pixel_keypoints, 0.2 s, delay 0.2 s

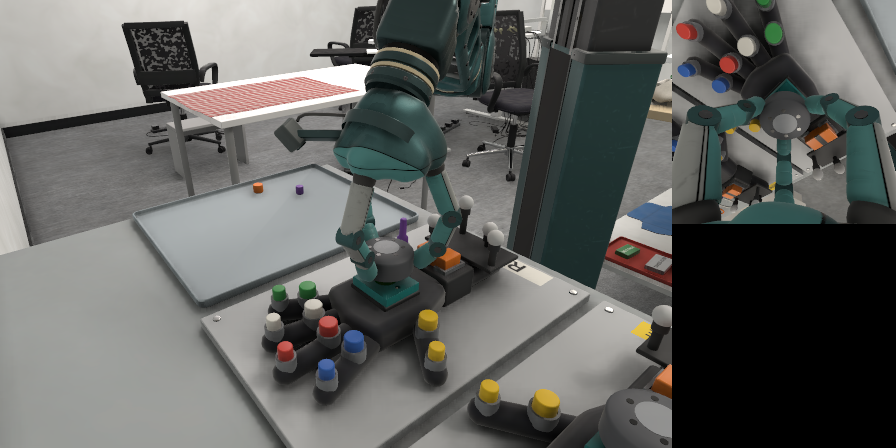R 51 29 455, 2 88 47, 62 -38 69, 50, tips 0 -32 152, 30 17 152, -29 16 152. Base. Camera 332, -3 -88 -47

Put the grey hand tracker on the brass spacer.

R553376506533566517562530494t500516495i479488492m519488492 B500500500
